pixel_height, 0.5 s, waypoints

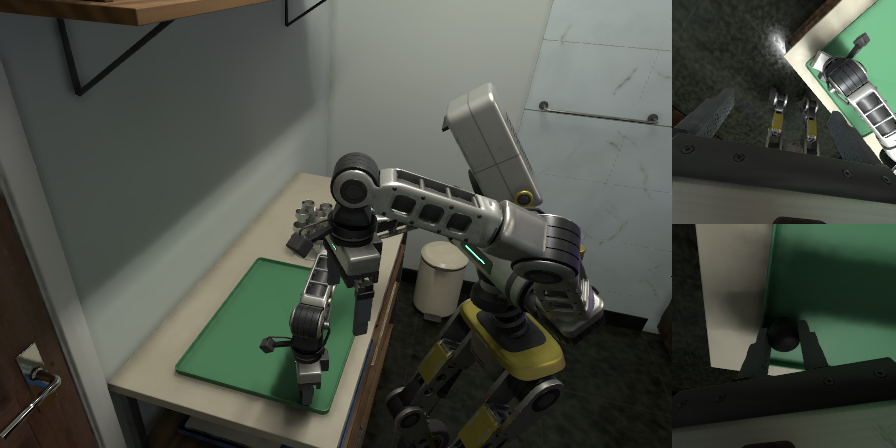R -26 837 660, 0 100 0, -14 0 99, 32. L 38 467 540, 0 100 0, -33 0 95, 110. Base. Camera 869, 2 52 86, 100 -5 0

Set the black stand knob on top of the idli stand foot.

R307356100500487500491 B500500500
